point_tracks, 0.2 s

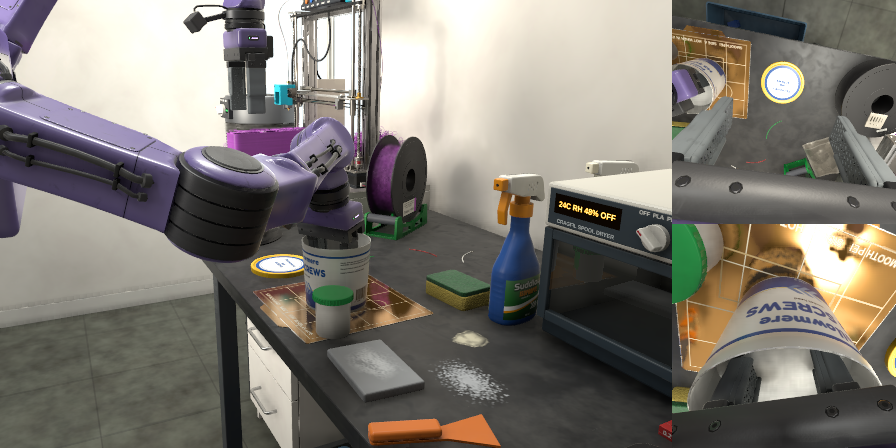R 1 81 925, 10 91 39, -83 -14 55, 46. L -154 -206 992, 0 97 26, -44 -23 87, 94. Camera 369, 0 -97 -26
0: (327.7, 203.9, 0.878)
1: (352.6, 277.0, 0.907)
2: (318.9, 269.2, 0.943)
10: (243.2, 30.6, 0.960)
11: (236.5, 102.0, 1.041)
12: (256.5, 105.6, 0.942)

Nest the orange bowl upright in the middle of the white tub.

0: (327.5, 207.7, 0.879)
1: (353.4, 280.7, 0.908)
2: (318.2, 272.4, 0.945)
10: (243.2, 30.5, 0.960)
11: (236.6, 102.0, 1.041)
12: (256.5, 105.6, 0.942)
